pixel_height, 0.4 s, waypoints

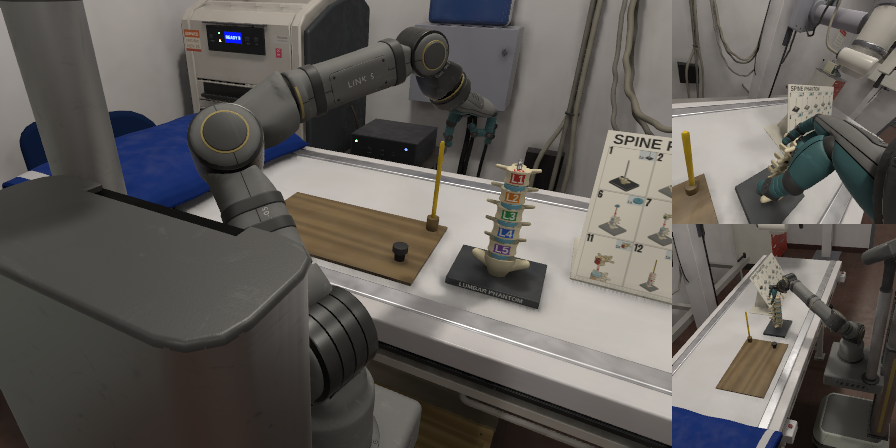R 240 246 781, 6 91 40, 100 -8 2, 38, tips 13 4 104, 13 74 105, 6 36 62. Base. Camera 515, 0 47 88, 100 -1 0

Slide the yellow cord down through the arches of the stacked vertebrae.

R449132254468455496501t500500500i500500500m500500499 B500500500
